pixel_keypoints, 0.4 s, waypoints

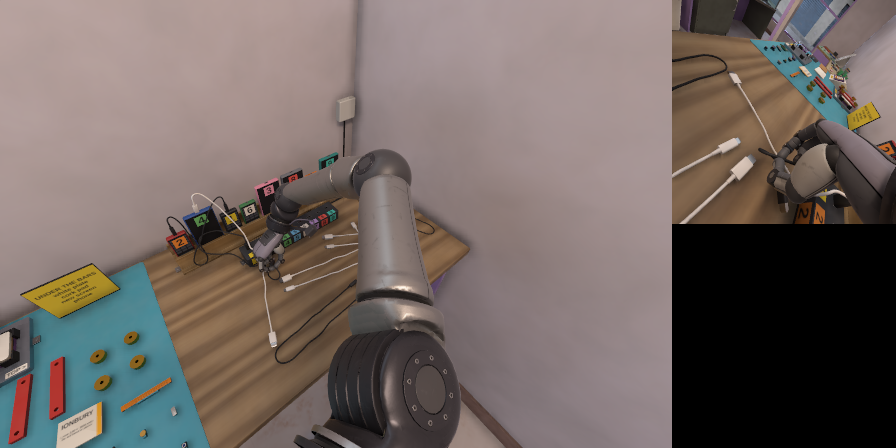R -164 119 722, 9 76 64, -78 45 -43, 0, tips 15 31 91, 16 43 92, 5 37 55, -8 34 49. Base. Head -63 46. Camera 1493, 0 -69 -72

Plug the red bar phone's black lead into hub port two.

R425506462441556466433561466t501509496i502492495m500501498r500501498
